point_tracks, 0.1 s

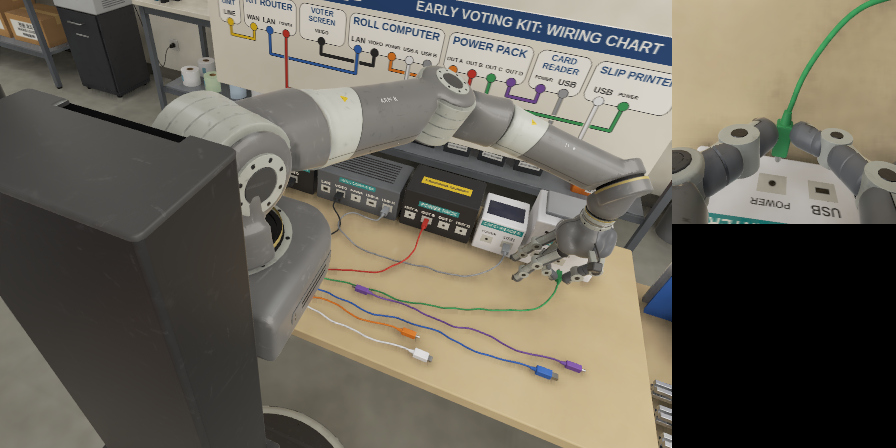R 520 117 998, -2 70 72, -96 -21 18, 8, tips 0 -17 175, 30 95 176, 0 15 177, -30 100 175. Base. Camera 775, 6 -75 -66
0: (582.4, 238.7, 0.911)
1: (566.5, 274.9, 0.995)
2: (553.8, 272.1, 1.000)
3: (0.000, -0.017, 0.175)
4: (0.030, 0.095, 0.176)
5: (0.000, 0.015, 0.177)
6: (-0.030, 0.100, 0.175)
base: (0.000, 0.000, 0.000)

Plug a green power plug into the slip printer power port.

0: (580.9, 236.2, 0.924)
1: (564.0, 271.4, 1.009)
2: (554.9, 269.5, 1.013)
3: (0.000, -0.007, 0.171)
5: (0.000, 0.000, 0.171)
6: (-0.030, 0.099, 0.175)
